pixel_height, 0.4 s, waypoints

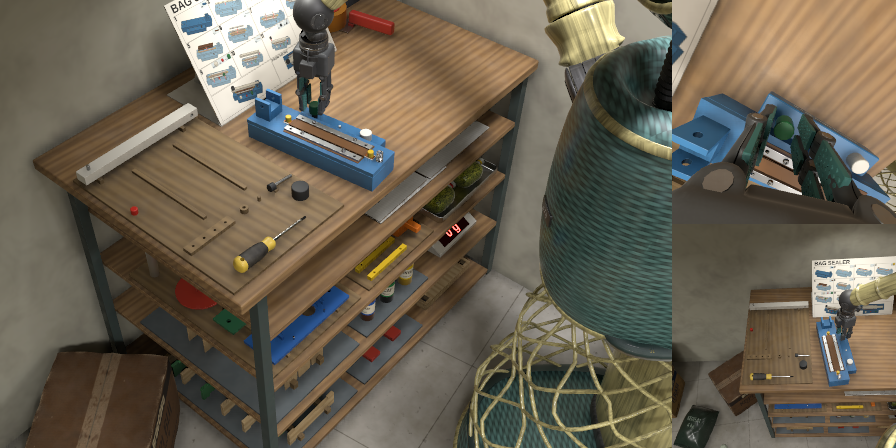R -44 1193 1615, 0 100 1, 94 0 -33, 31. Base. Camera 1276, 0 70 71, 100 0 0

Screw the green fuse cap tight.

R314100083500436500500 B500500500
